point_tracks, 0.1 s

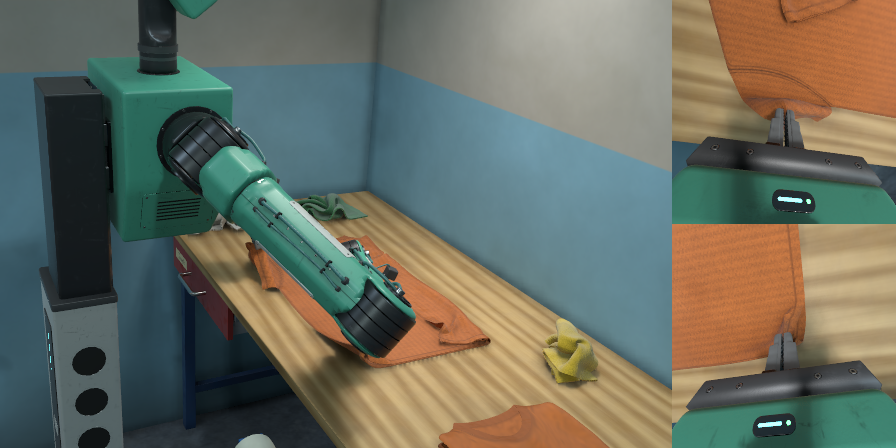R 57 253 1651, 18 86 47, 47 34 -81, 2. L -205 51 1997, 19 86 48, 45 36 -82, 3. Base. Camera 1696, 6 -93 -37
0: (351.8, 294.5, 1.595)
1: (358.8, 337.8, 1.660)
2: (363.8, 342.5, 1.642)
10: (245.3, 202.3, 1.940)
11: (258.1, 244.1, 1.987)
12: (254.8, 240.7, 2.007)
base: (0.000, 0.000, 0.000)

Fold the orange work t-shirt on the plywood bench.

0: (361.9, 287.7, 1.601)
1: (362.9, 333.7, 1.660)
2: (367.6, 338.0, 1.644)
10: (257.7, 192.5, 1.946)
11: (265.6, 236.3, 1.988)
12: (261.8, 232.6, 2.009)
